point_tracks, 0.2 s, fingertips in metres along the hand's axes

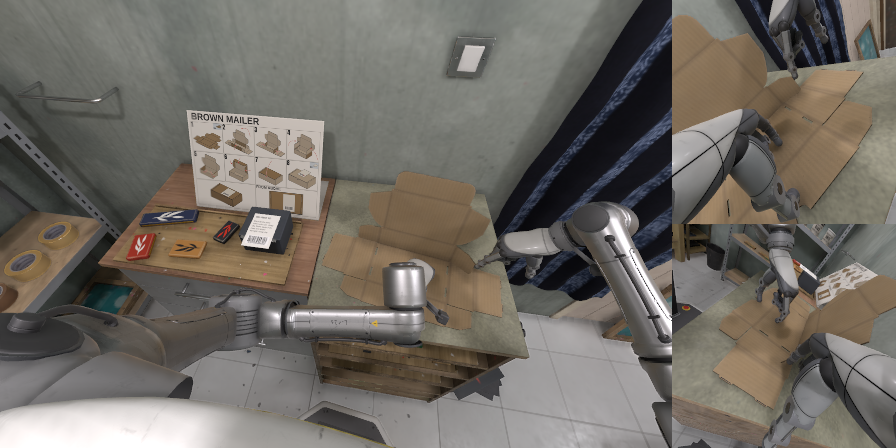R 431 121 700, 6 65 76, -95 -20 25, 73, tips 9 -10 133, 16 111 134, 7 47 80, -11 43 72. L 202 180 706, 1 64 77, -59 63 -51, 46, tips 12 -9 129, 15 -96 132, 6 -47 80, -10 -44 72. Base. Head 15 50. Camera 1540, 0 -64 -77
0: (524.2, 241.8, 0.609)
1: (522.6, 274.4, 0.688)
2: (482.8, 265.4, 0.712)
3 thumb: (0.009, -0.010, 0.133)
4 index: (0.016, 0.111, 0.134)
5 middle: (0.007, 0.047, 0.080)
6 ring: (-0.011, 0.043, 0.072)
10: (424.3, 268.8, 0.613)
11: (407.2, 302.2, 0.689)
12: (418.4, 282.9, 0.723)
13 thumb: (0.012, -0.009, 0.129)
14 index: (0.015, -0.096, 0.132)
15 middle: (0.006, -0.047, 0.080)
16 ring: (-0.010, -0.044, 0.072)
base: (0.000, 0.000, 0.000)
head: (0.262, 0.873)

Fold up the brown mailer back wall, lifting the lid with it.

0: (513.0, 251.8, 0.602)
1: (512.2, 283.6, 0.681)
2: (472.0, 274.3, 0.703)
3 thumb: (0.009, -0.011, 0.133)
4 index: (0.016, 0.113, 0.134)
10: (423.6, 269.0, 0.620)
11: (405.8, 303.4, 0.692)
12: (417.0, 283.9, 0.729)
13 thumb: (0.013, -0.008, 0.129)
14 index: (0.015, -0.097, 0.133)
16 ring: (-0.010, -0.043, 0.072)
